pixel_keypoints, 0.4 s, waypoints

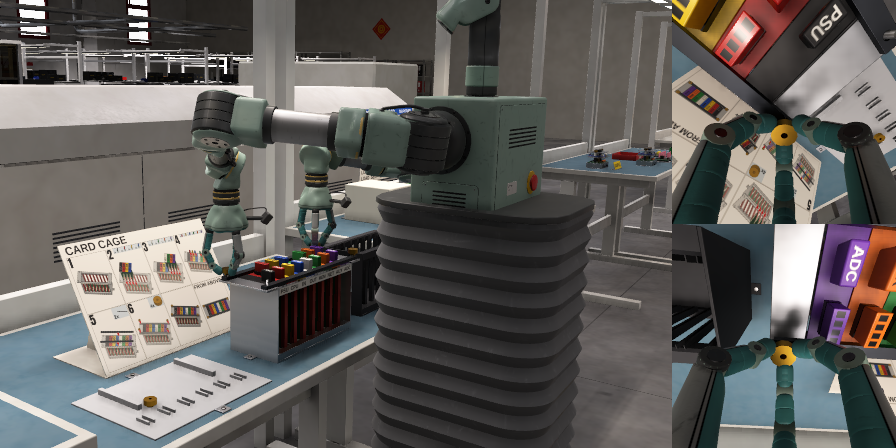R -54 47 1912, -2 98 20, -87 8 -49, 19, tips 0 -18 146, 14 9 145, -14 9 146. L -245 101 1643, -1 98 19, 63 15 -76, 19, tips 0 18 145, 15 -8 146, -15 -9 146. Base. Camera 627, 2 -98 -20

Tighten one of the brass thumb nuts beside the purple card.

R479457500483525494474524506t500515493i484490490m516485488 L391487500394566503388563497t500486494i482507491m518509491 B500500500
